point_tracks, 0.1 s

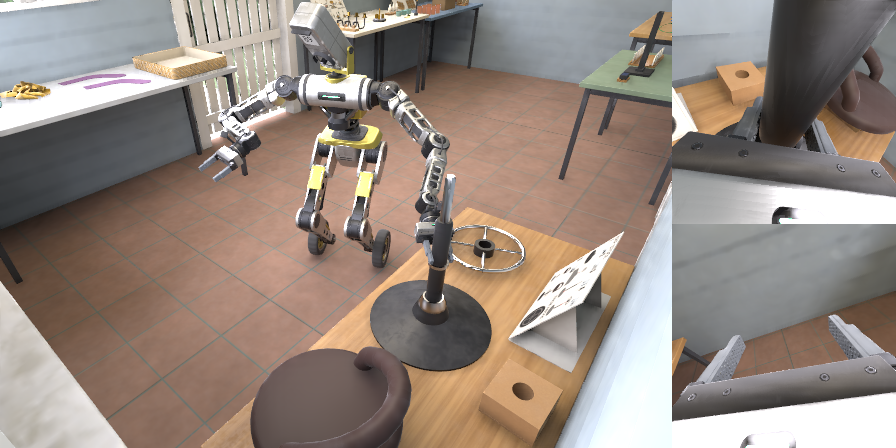R -480 -194 1623, -71 64 -30, -64 -41 65, 110. L 311 103 1269, 8 82 -57, -100 6 -5, 49. Base. Camera 1094, -3 -83 -56
0: (233.1, 153.1, 1.659)
1: (216.4, 177.7, 1.581)
2: (200.9, 166.3, 1.665)
10: (431.3, 224.7, 1.338)
11: (428.3, 258.6, 1.267)
12: (451.3, 257.1, 1.271)
base: (0.000, 0.000, 0.000)

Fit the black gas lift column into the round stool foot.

0: (233.2, 153.5, 1.657)
1: (216.5, 178.3, 1.580)
2: (200.9, 166.7, 1.664)
10: (430.1, 234.7, 1.361)
11: (428.3, 269.0, 1.294)
12: (447.6, 267.7, 1.297)
